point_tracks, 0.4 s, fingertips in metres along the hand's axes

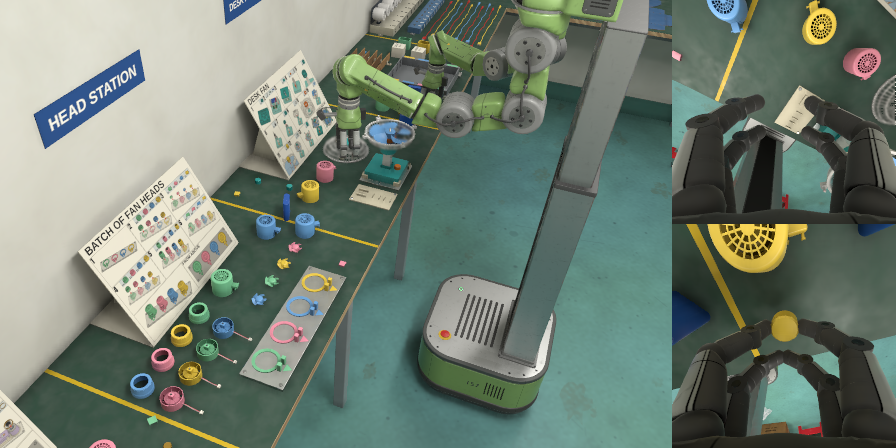R 364 -454 2341, -3 77 64, 61 -49 62, 21, tips 18 -17 146, 18 20 146, -18 4 146, -18 -6 146. L 32 -218 1790, -3 77 64, -13 -64 76, 39, tips 18 28 146, 18 -27 147, -18 -28 146, -18 28 147. Base. Camera 1197, 3 -77 -64
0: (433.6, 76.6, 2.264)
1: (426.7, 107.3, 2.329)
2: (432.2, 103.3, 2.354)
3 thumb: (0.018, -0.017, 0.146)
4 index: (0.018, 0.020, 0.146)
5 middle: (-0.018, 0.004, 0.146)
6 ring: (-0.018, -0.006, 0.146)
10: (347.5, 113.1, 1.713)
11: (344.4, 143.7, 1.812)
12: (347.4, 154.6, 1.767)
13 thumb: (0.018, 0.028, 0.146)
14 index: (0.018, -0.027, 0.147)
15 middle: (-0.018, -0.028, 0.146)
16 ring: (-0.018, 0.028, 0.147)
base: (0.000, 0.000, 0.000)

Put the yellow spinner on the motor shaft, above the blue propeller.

0: (432.4, 56.5, 2.189)
1: (426.3, 88.1, 2.258)
2: (430.0, 85.6, 2.274)
3 thumb: (0.018, 0.004, 0.136)
4 index: (0.018, -0.012, 0.130)
5 middle: (-0.018, -0.026, 0.126)
6 ring: (-0.018, 0.023, 0.127)
10: (347.5, 113.1, 1.713)
11: (344.5, 143.7, 1.812)
12: (347.4, 154.7, 1.767)
13 thumb: (0.018, 0.027, 0.147)
16 ring: (-0.018, 0.028, 0.146)
